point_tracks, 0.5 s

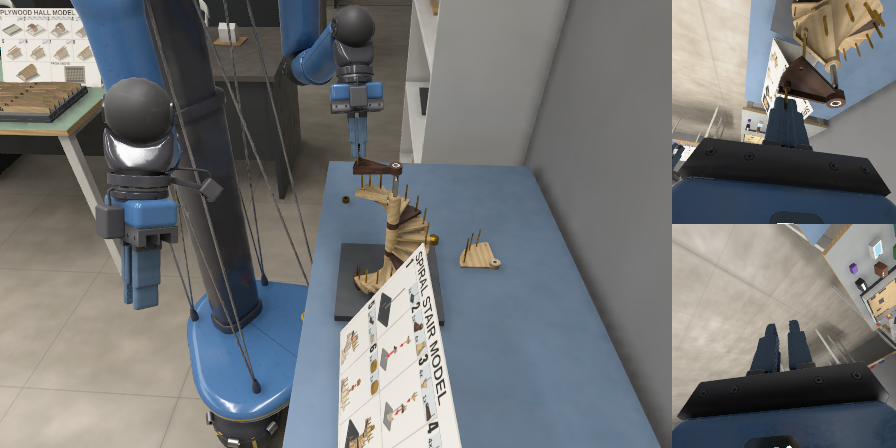R -242 89 567, -7 98 17, 73 16 -66, 16. L 43 -138 867, 5 98 17, 100 -6 5, 3. Base. Camera 1544, -2 -77 -64
0: (139.3, 198.4, 0.547)
1: (133.7, 290.4, 0.579)
2: (146.5, 298.1, 0.555)
10: (354.6, 85.1, 0.848)
11: (363.5, 150.1, 0.868)
12: (351.5, 150.7, 0.867)
base: (0.000, 0.000, 0.000)

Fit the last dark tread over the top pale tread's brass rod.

0: (139.2, 198.3, 0.547)
1: (133.6, 290.3, 0.579)
2: (146.4, 298.0, 0.555)
10: (355.9, 93.2, 0.858)
11: (364.0, 157.3, 0.878)
12: (353.7, 157.9, 0.877)
